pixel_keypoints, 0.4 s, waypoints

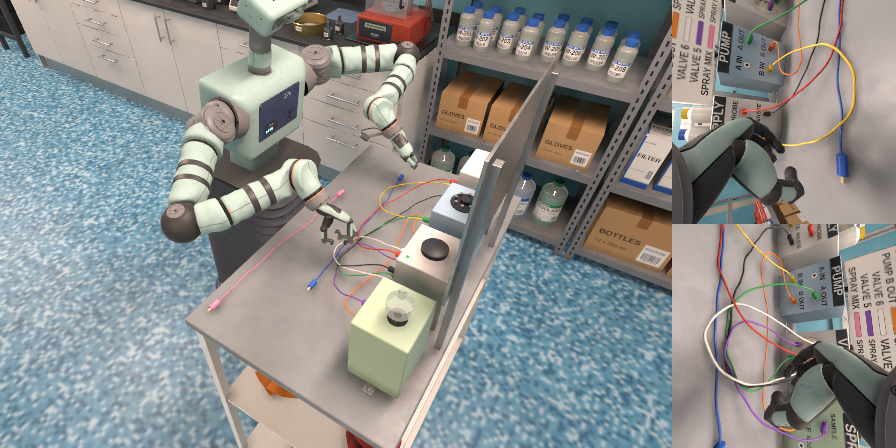R 7 54 1084, -2 97 22, 100 2 -1, 13, tips 14 21 90, 14 57 92, 5 36 62. L 235 -189 1367, 42 48 77, -47 -61 63, 13, tips 14 -21 90, 14 -57 91, 5 -37 62. Base. Camera 864, 1 -73 -68

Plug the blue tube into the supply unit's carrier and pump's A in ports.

R488499483471565491483571482t500500500i500499500m500500500 L558384509559409517571417520t500500500i500500500m500500500 B500500500
